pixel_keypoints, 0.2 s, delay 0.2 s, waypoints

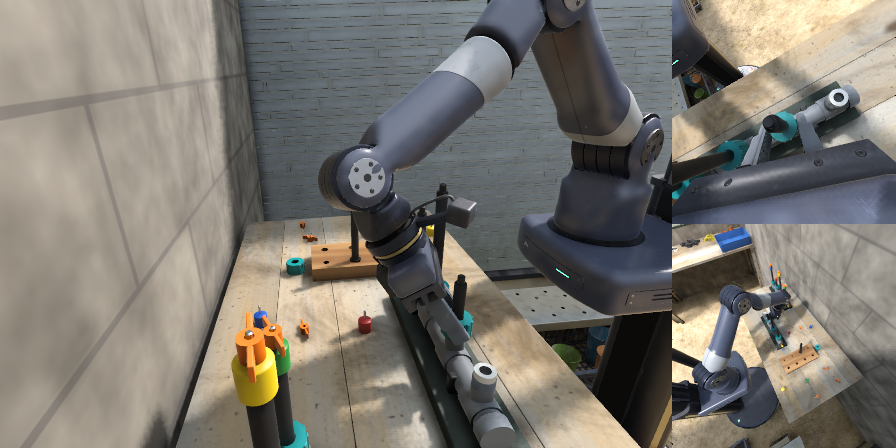R 150 123 474, 58 78 24, -14 39 -91, 37. Base. Camera 401, -4 -92 -39

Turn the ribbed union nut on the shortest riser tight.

R566537494613619510622671486 B500500500
